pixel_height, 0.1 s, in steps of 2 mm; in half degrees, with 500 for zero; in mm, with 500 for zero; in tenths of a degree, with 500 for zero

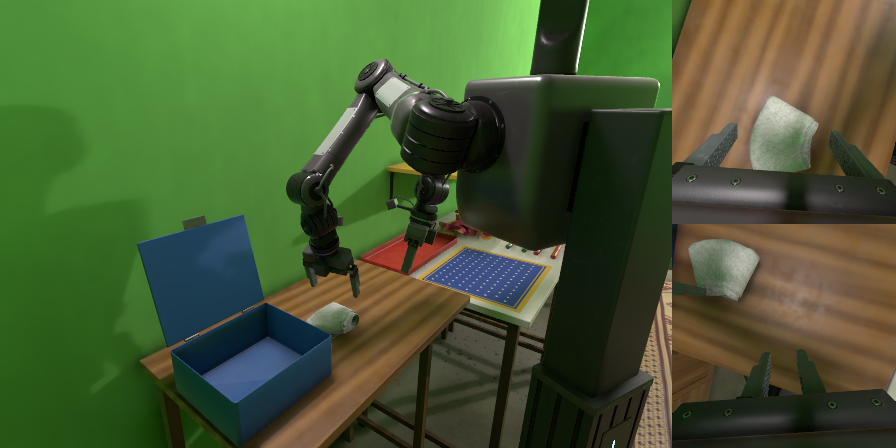R 185 417 914, -26 96 -6, 33 15 93, 30. L -6 447 857, 15 94 31, 89 1 -46, 110. Base. Camera 1372, 0 31 95, 100 1 0

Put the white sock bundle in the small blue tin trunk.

R406265477500500499500 L333285463500500500500 B500500500
